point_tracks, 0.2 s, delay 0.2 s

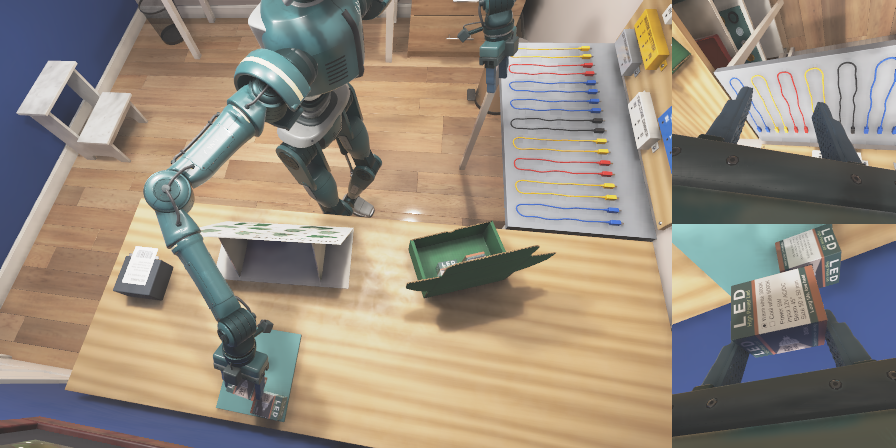R -214 381 837, -7 83 55, 95 23 -23, 70. L 440 -391 978, 30 64 71, 61 -70 38, 62. Base. Camera 1035, -11 -40 -91
0: (239.3, 353.7, 0.771)
1: (226.1, 379.9, 0.847)
2: (260.4, 392.9, 0.826)
10: (497.2, 35.2, 0.893)
11: (502.7, 71.7, 0.994)
12: (489.5, 88.1, 0.963)
base: (0.000, 0.000, 0.000)

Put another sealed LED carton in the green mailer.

0: (283.4, 333.8, 0.743)
1: (267.6, 364.3, 0.817)
2: (302.3, 374.9, 0.799)
10: (497.3, 35.2, 0.893)
11: (502.8, 71.7, 0.994)
12: (489.5, 88.1, 0.963)
